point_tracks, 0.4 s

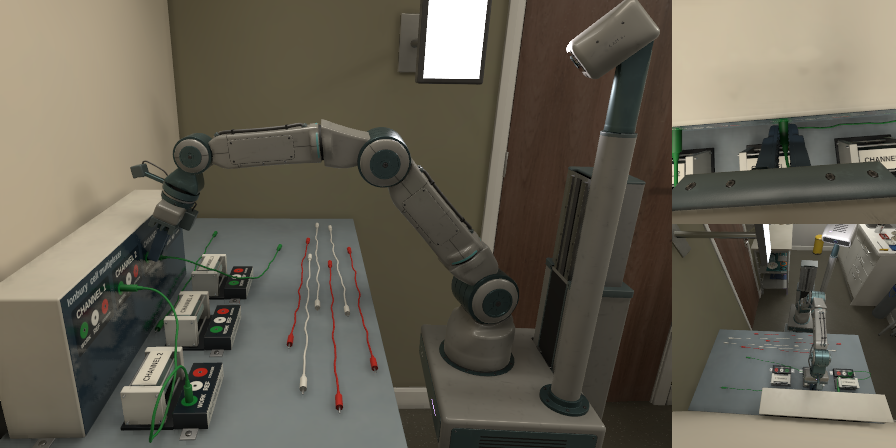R -362 58 953, -44 85 27, -4 -32 95, 11. Base. Camera 530, 2 -95 -32
0: (175.9, 199.9, 0.920)
1: (152.6, 254.6, 0.939)
2: (157.5, 248.8, 0.968)
base: (0.000, 0.000, 0.000)

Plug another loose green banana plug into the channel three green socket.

0: (175.5, 201.0, 0.921)
1: (150.9, 257.1, 0.932)
2: (158.2, 248.4, 0.975)
